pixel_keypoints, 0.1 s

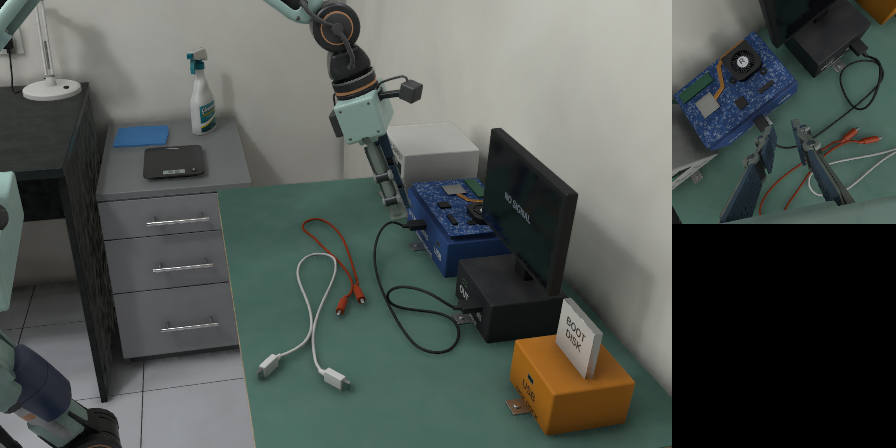R 95 -34 1089, 35 86 38, -20 46 -86, 27. Base. Camera 587, 1 -88 -47

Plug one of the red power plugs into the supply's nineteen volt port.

R531360494560459488551479489 B500500500
